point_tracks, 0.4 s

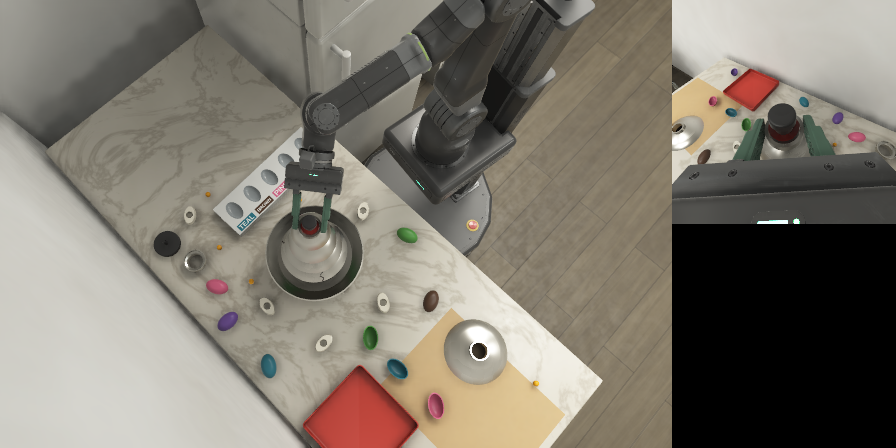R -53 1 989, -11 95 28, -99 -12 4, 47. Camera 1266, 0 -30 -96
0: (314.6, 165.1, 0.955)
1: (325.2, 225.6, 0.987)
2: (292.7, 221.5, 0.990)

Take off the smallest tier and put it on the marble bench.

0: (312.8, 149.2, 0.888)
1: (322.0, 214.4, 0.920)
2: (291.3, 210.6, 0.922)
